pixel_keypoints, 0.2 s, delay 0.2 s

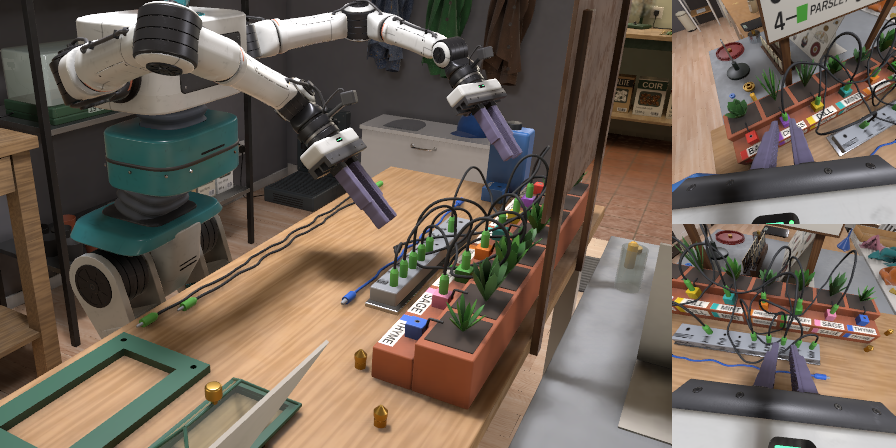R 83 -12 1171, 61 79 -5, -49 32 -81, 20. L 365 -150 1421, 45 86 -22, -76 24 -60, 19. Base. Camera 1412, 2 -92 -38

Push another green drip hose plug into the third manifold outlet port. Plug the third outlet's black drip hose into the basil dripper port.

R503328477542416486536421482 L643270483659350494673343491 B500500500
